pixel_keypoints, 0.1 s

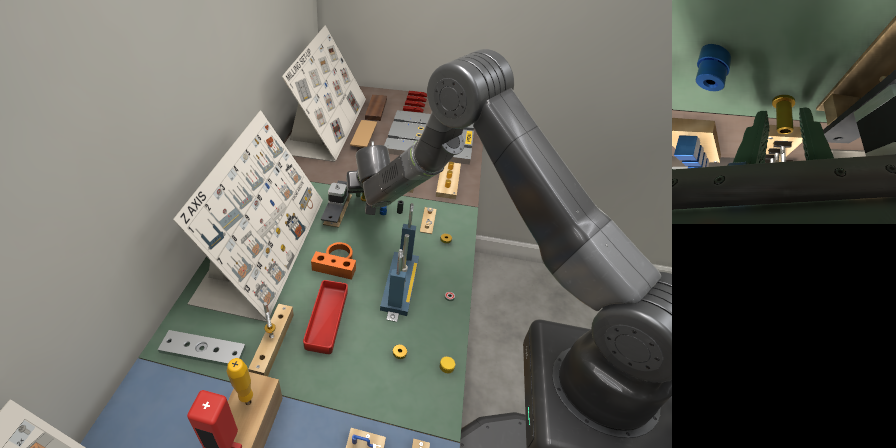R 82 -89 1259, -2 22 98, -100 7 -4, 30. Base. Camera 811, -2 -74 -67

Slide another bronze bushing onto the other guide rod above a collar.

R532432501537451501519453501 B500500500
